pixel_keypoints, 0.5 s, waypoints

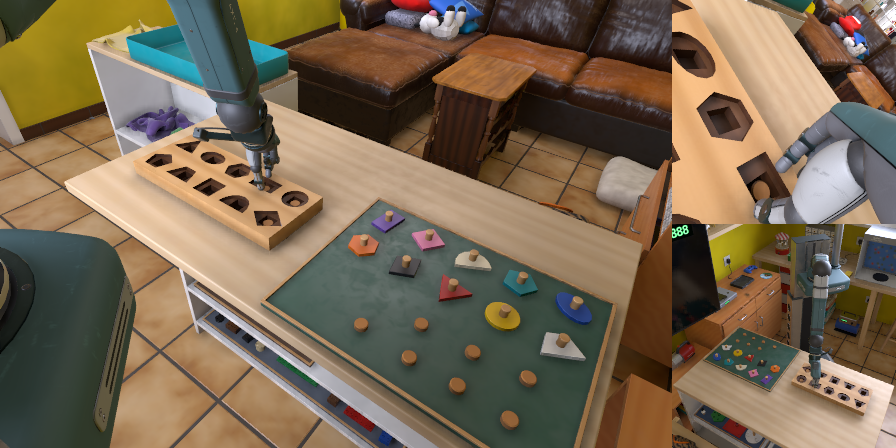R -150 -98 898, -5 77 64, 21 -62 75, 18, tips 15 24 124, 15 70 126, 7 44 74. Base. Camera 559, 5 -77 -64

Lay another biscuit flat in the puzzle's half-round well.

R433353451433440458440427453t500500500m500500500 B500500500
